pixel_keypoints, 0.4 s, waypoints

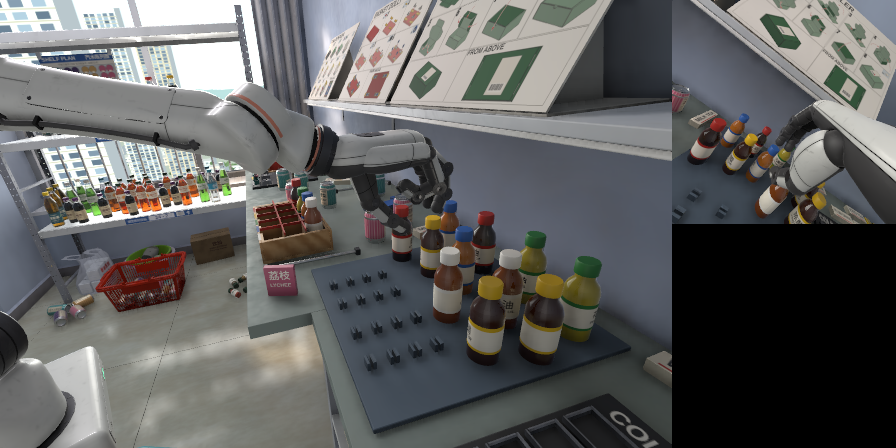R 132 -19 530, 52 70 48, 78 -62 6, 40, tips 21 36 176, 34 97 178, 9 97 178, -14 57 94, -30 55 85. Base. Camera 1219, -8 -92 -39

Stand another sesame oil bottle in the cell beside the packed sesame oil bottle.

R577416407594529417627488417t500500500i500501500m500500500r500501499l500500500 B500500500
